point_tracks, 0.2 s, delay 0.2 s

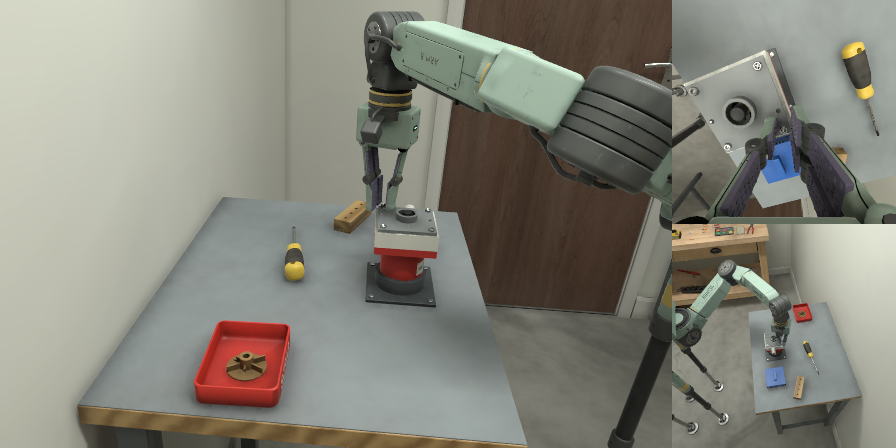R 75 -42 868, -3 90 43, -91 -21 37, 15. Base. Camera 473, 4 -90 -43
0: (387.2, 123.4, 0.816)
1: (391.9, 198.9, 0.862)
2: (371.4, 194.7, 0.875)
base: (0.000, 0.000, 0.000)

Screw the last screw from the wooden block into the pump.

0: (387.4, 124.8, 0.817)
1: (390.0, 199.5, 0.865)
2: (373.6, 196.9, 0.872)
